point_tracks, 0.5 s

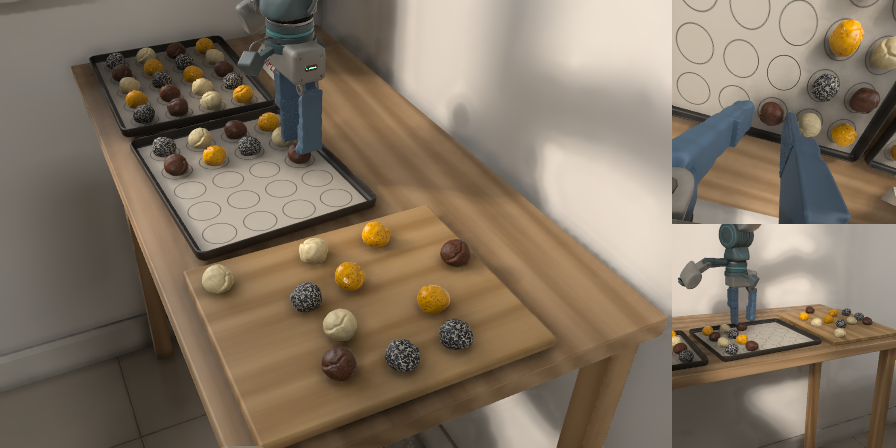R -61 -133 1047, 0 81 59, -48 -52 71, 38. Camera 555, 0 -80 -59
0: (290.1, 54.1, 0.976)
1: (301.9, 140.7, 1.026)
2: (284.3, 123.6, 1.067)

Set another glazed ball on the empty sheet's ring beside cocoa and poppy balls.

0: (317.6, 45.2, 0.883)
1: (329.3, 142.0, 0.931)
2: (307.1, 121.7, 0.975)
